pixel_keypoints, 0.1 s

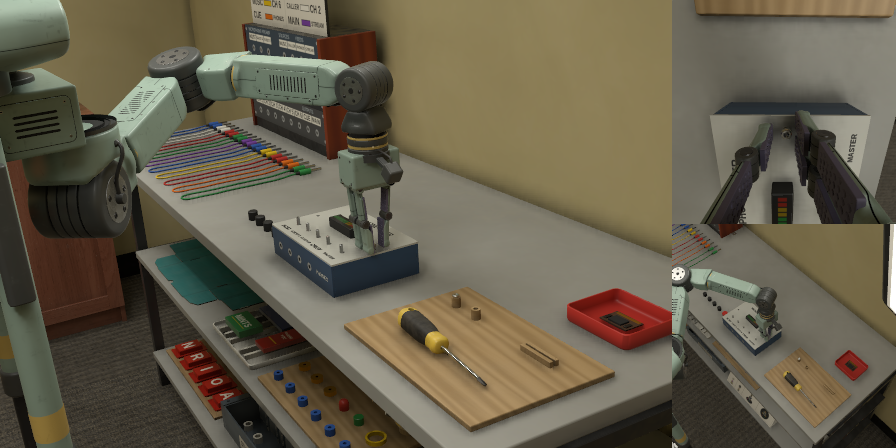R 61 22 1382, 8 94 34, -89 22 -40, 22. Base. Camera 576, -8 -94 -34

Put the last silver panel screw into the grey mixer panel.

R532404497 B500500500
